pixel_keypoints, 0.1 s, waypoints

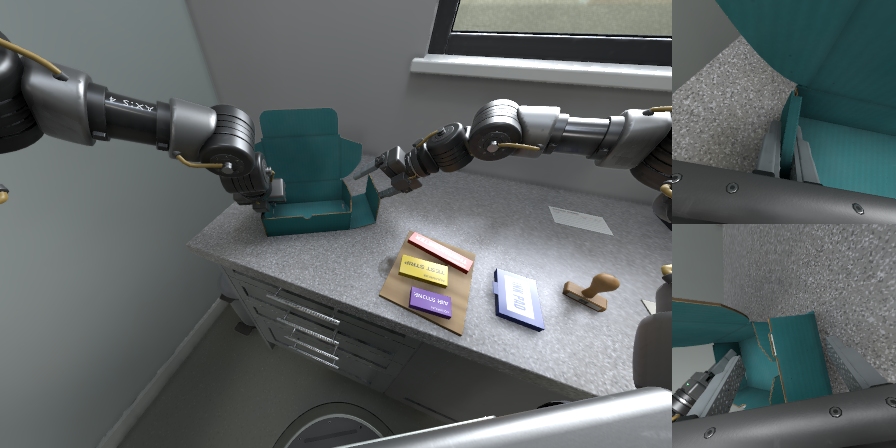R 92 -104 602, -68 25 69, 71 44 55, 89. L -184 -58 621, -8 18 98, 99 -7 9, 9. Base. Head -8 44. Camera 424, 0 -72 -70

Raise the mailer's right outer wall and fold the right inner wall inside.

R571417545519430524542463526 L423449509437469507430470508 B500500500
